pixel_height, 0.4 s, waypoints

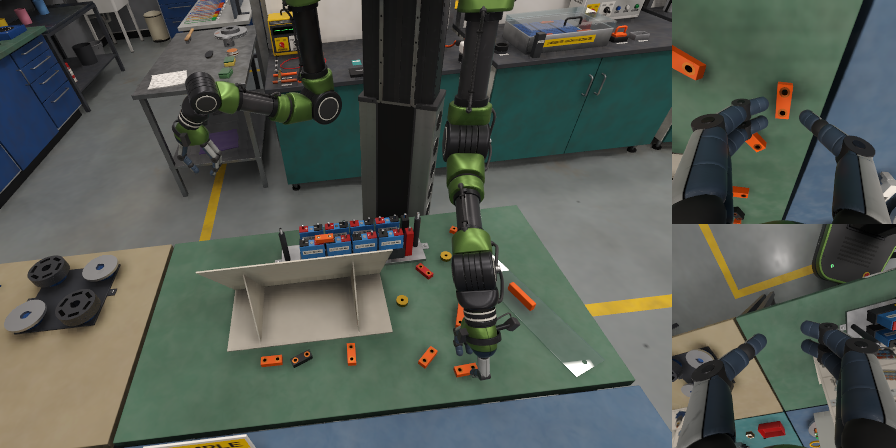R -423 595 891, 0 100 0, 99 0 -11, 38, tips 0 -28 146, 12 26 147, -12 26 146. L 236 805 392, 0 100 0, 16 0 -99, 34, tips 0 26 145, 12 -25 146, -12 -25 146. Base. Camera 859, -5 69 73, 100 7 0

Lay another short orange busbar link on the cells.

R204168265500500500499t500500500i500500500m500500500 L468361047500501501501t500500500i500500500m500500500 B500500500
